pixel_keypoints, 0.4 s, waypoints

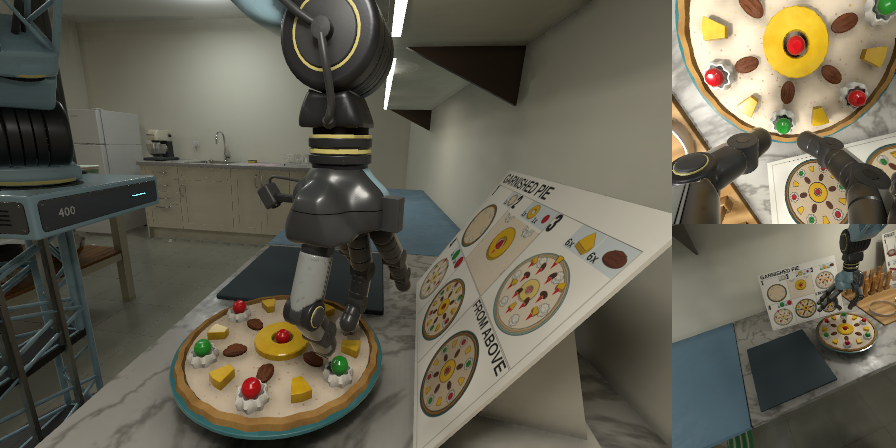R 2 112 340, -1 96 28, 54 -23 81, 25, tips 0 -25 176, 30 121 160, 0 23 179, -30 120 160. Camera 305, 3 -97 -25

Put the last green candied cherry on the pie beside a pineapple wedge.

R447414549437580543465558548t500499500i500504496m500501500r500504496
